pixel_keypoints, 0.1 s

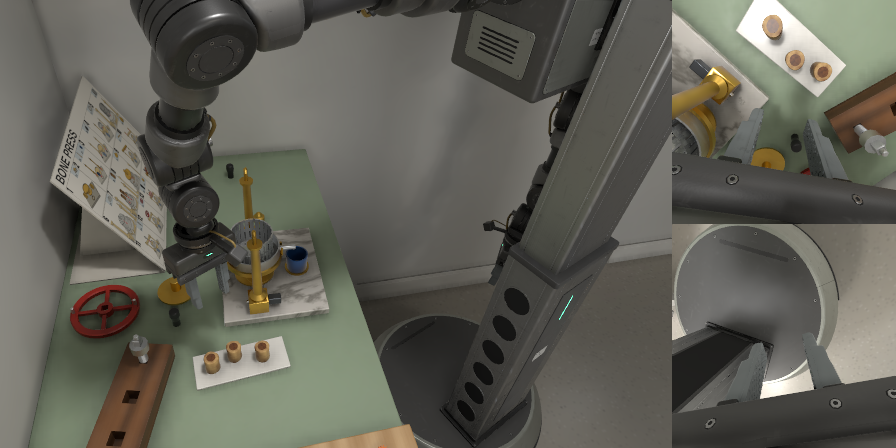R 464 154 1450, -26 79 55, 41 -43 81, 40. L -221 122 872, 0 78 62, -73 43 -54, 44. Base. Camera 1572, 6 -75 -66

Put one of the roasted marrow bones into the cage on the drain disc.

R675530500 L387561492380648495410619496
